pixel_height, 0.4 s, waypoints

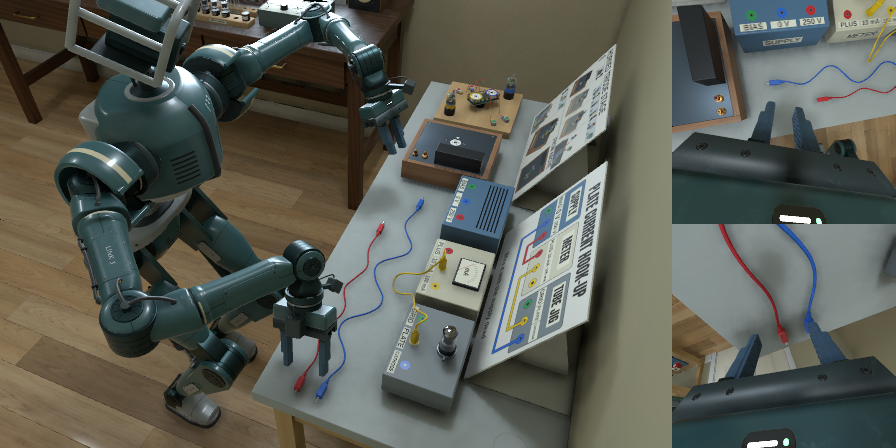R -71 930 592, -1 90 -43, 89 -18 -41, 66. L 131 802 1102, 34 88 -32, -69 0 -72, 26. Base. Camera 964, -1 69 72, 100 2 0

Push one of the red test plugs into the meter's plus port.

R304364033500499500457 L395145162 B500500500
